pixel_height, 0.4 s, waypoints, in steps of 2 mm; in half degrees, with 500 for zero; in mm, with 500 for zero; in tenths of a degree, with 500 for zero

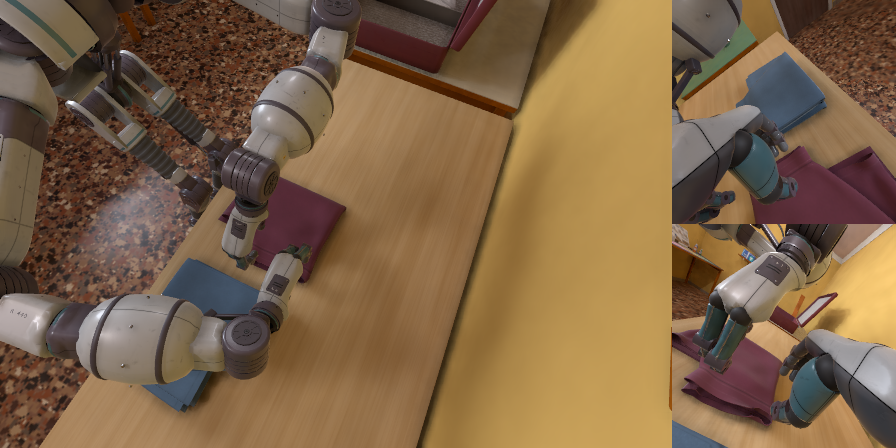R -64 790 224, 16 92 36, 38 -39 84, 47, tips 21 24 153, 30 92 155, 6 92 154. L -164 789 302, 13 95 27, 39 -30 87, 48, tips 21 -24 153, 30 -92 154, 6 -92 154. Base. Camera 1699, 5 91 40, 100 -5 0

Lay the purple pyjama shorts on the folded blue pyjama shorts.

R282268460493500503502t500499500i500501500m500501500 L275200460481500510501t500501500i500499500m500499500 B500500500
